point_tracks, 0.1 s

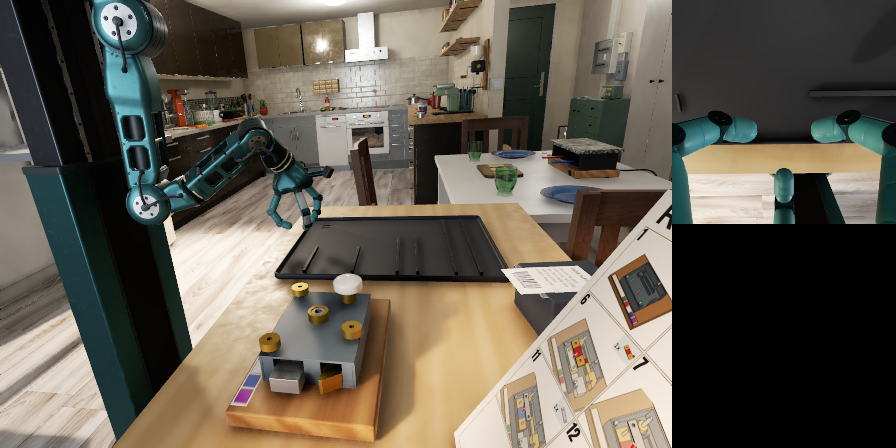R -79 6 928, 21 93 29, -64 35 -68, 52, tips 0 -34 139, 30 17 139, -30 17 139. Base. Camera 1154, -7 -94 -33
0: (290.2, 177.3, 0.893)
1: (312.3, 220.1, 0.952)
2: (291.5, 230.8, 0.903)
3: (0.000, -0.034, 0.139)
4: (0.030, 0.017, 0.139)
5: (-0.030, 0.017, 0.139)
base: (0.000, 0.000, 0.000)

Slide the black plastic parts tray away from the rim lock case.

0: (290.2, 177.9, 0.895)
1: (312.5, 220.3, 0.955)
2: (291.7, 231.2, 0.905)
4: (0.030, 0.018, 0.139)
5: (-0.030, 0.018, 0.139)
